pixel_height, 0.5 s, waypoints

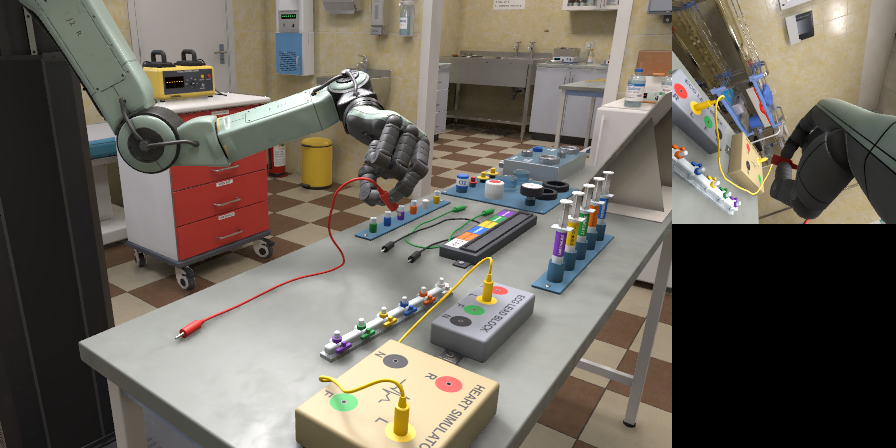R 68 215 703, -22 69 -69, 60 -46 -65, 0, tips 22 42 128, 25 67 131, 8 54 76, -13 52 68. Base. Camera 375, 0 33 94, 100 -1 0

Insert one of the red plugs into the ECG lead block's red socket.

R431202156486458533501t502511495i502489494m500500501r500500500 B500500500
